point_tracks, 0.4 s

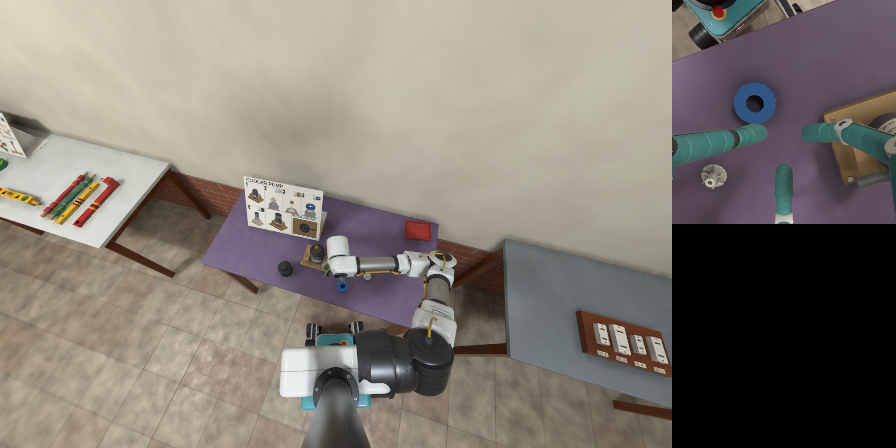R 7 224 1104, 0 48 88, -41 -80 44, 34, tips 0 -23 200, 20 12 199, -20 12 199. Base. Camera 1216, 0 -48 -88
0: (336.7, 262.9, 0.999)
1: (339.0, 276.7, 1.093)
2: (334.2, 266.4, 1.116)
3: (0.000, -0.023, 0.200)
4: (0.020, 0.012, 0.199)
5: (-0.020, 0.012, 0.199)
base: (0.000, 0.000, 0.000)

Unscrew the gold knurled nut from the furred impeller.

0: (321.1, 241.7, 0.992)
1: (319.1, 256.6, 1.088)
2: (325.9, 248.3, 1.107)
3: (0.000, -0.022, 0.200)
4: (0.019, 0.011, 0.199)
5: (-0.019, 0.011, 0.199)
